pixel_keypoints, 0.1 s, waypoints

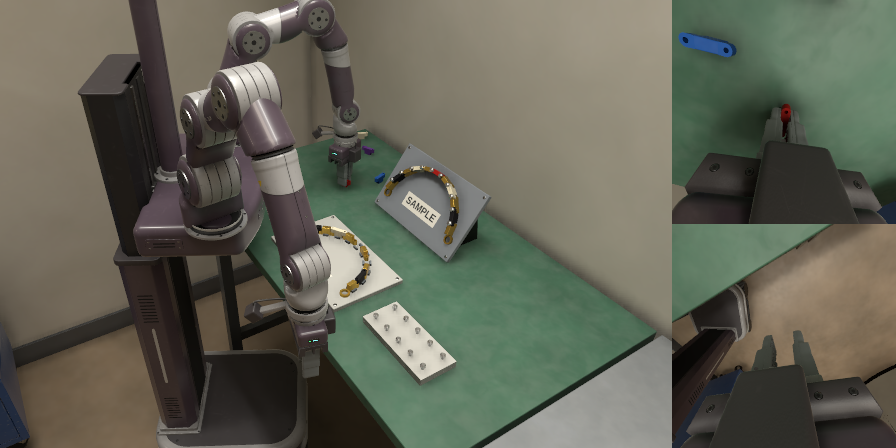R -49 247 1026, -1 81 58, 26 57 -78, 26. L 24 -129 1686, -1 81 58, -60 46 -65, 10. Base. Camera 1753, 1 -81 -59

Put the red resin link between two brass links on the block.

R470633499469691500474720500 L508366484505424487509420483
